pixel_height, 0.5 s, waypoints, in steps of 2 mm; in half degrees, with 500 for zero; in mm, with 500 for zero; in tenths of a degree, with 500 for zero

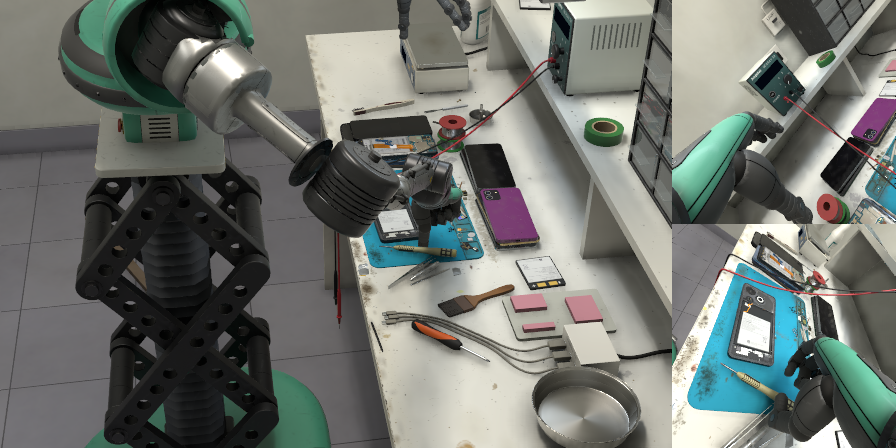R 143 1091 1494, 3 100 0, 21 -1 98, 13, tips 17 28 106, 18 67 108, 6 44 74, -10 40 66, -21 39 59. L 167 858 1817, 31 95 -8, -89 32 33, 96, tips 15 12 123, 21 -106 124, 4 -106 125, -13 -107 122, -28 -104 102. Base. Camera 1888, -1 58 81, 100 1 0

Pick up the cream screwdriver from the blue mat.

R426235398500500500499t500500499i500500499m500500500r500500500l500500500 L415047516487534518500m500500500 B500500500
